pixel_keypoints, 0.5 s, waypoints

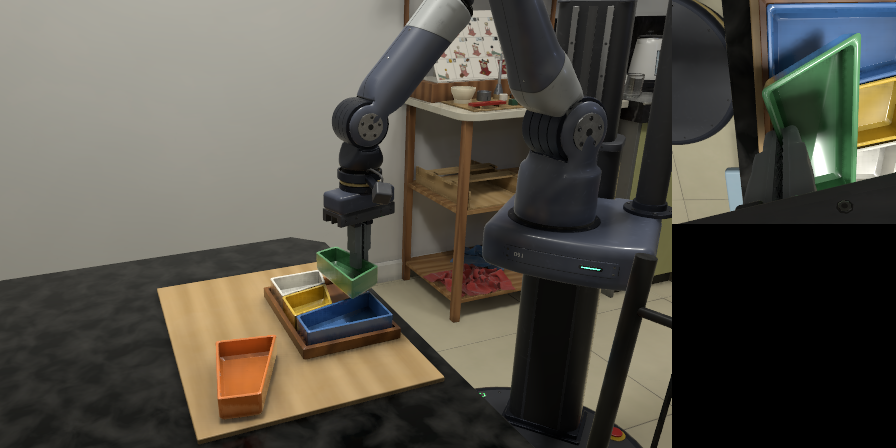R 38 58 993, 1 94 34, -79 21 -58, 3. Base. Camera 1249, -1 -94 -35

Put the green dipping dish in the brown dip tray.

R520445537524544533514547540 B500500500
